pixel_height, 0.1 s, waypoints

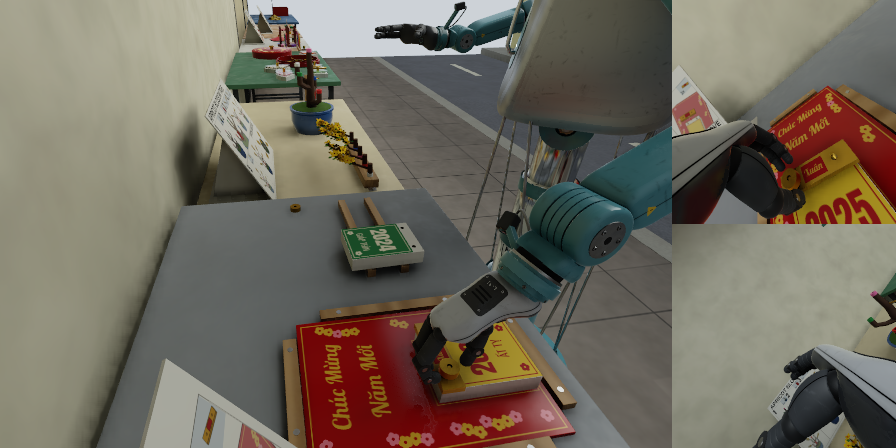R 165 119 1139, -60 -3 -80, -80 -1 60, 96, tips 15 -12 123, 21 106 124, 4 106 125. L 143 401 306, 0 100 1, 94 0 34, 35, tips 15 -22 124, 24 -72 125, 7 -72 125. Base. Camera 459, 0 54 84, 100 0 0

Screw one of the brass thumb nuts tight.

R396033340 L449363057500414498501t500500500m500500500 B500500500
